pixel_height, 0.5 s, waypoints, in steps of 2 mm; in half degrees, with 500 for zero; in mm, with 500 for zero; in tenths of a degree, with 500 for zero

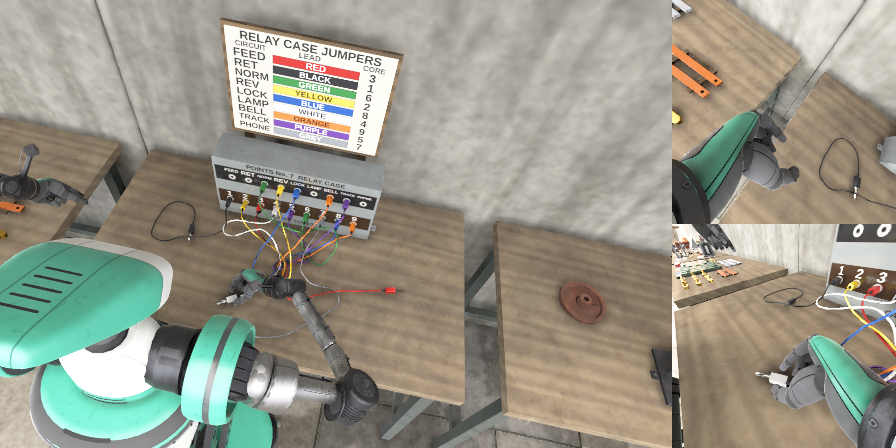R -177 1176 579, -58 77 -27, -41 0 91, 13, tips 15 27 125, 15 67 126, 6 43 74, -10 40 66, -22 39 59. L -634 1033 795, 73 68 10, 54 -48 -69, 27, tips 15 -17 125, 16 -76 125, 6 -43 74, -10 -40 66, -21 -39 60. Base. Camera 2055, 8 80 59, 99 -11 0

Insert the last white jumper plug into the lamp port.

R234296433500500500487t502525493i504474492m500500497r500500497l501500497 L080197511500500500501t500500500i500500500m500500500r500500499l500500499 B500500500
